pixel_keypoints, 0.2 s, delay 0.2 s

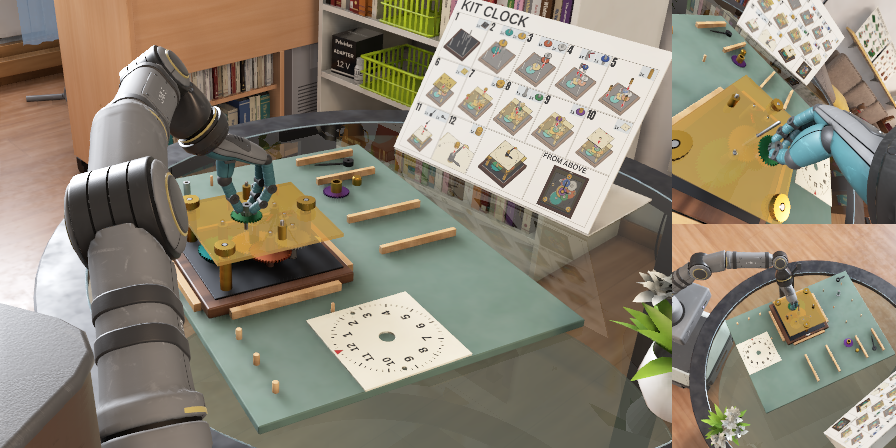R -119 -26 1116, -2 87 50, 93 -16 32, 6, tips 13 30 104, 21 48 105, 5 47 105. Base. Camera 649, 3 -87 -49

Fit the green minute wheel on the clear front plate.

R406359507401485508416482506t501508498i499495498m500497498 B500500500
